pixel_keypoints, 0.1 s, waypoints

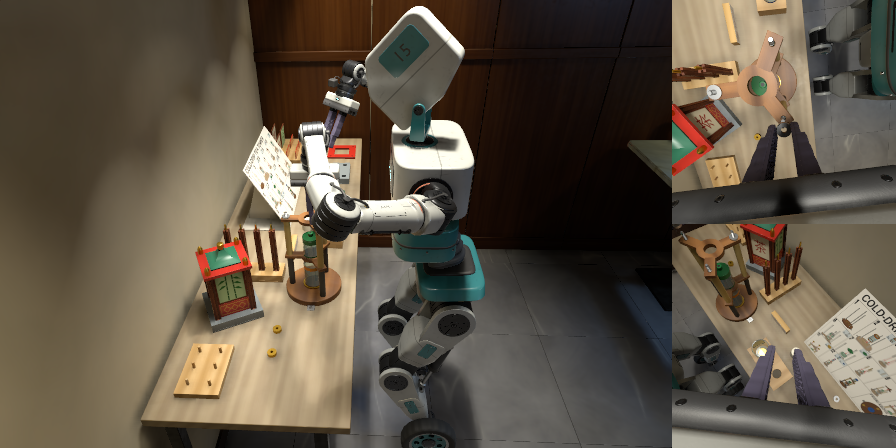R -32 -285 1659, -35 91 22, -66 -41 63, 28. L -52 -14 1341, 3 83 56, 100 1 -6, 22. Base. Camera 1060, -3 -83 -56

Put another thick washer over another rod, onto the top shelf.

R502329500 L479436502486491502476491502 B500500500
